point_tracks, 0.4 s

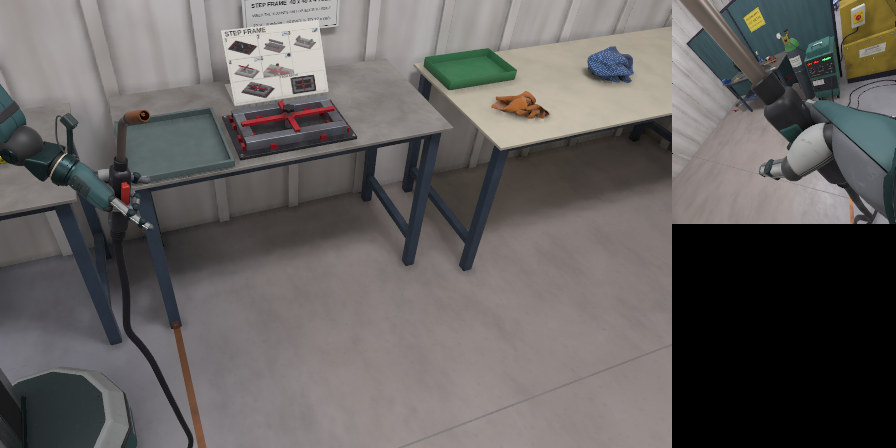R -380 -60 1077, 74 3 67, 40 79 -47, 59, tips 20 14 126, 26 141 99, 5 35 93. Base. Camera 2044, 5 -73 -68
0: (81.9, 188.7, 0.997)
1: (140.7, 178.1, 1.096)
2: (149.9, 208.2, 1.059)
3: (0.020, 0.014, 0.126)
4: (0.026, 0.141, 0.099)
5: (0.005, 0.035, 0.093)
base: (0.000, 0.000, 0.000)

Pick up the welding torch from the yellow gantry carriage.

0: (82.3, 187.7, 0.995)
1: (141.3, 177.5, 1.093)
2: (150.3, 206.6, 1.057)
3: (0.021, 0.015, 0.126)
5: (0.005, 0.033, 0.090)
base: (0.044, 0.000, 0.005)
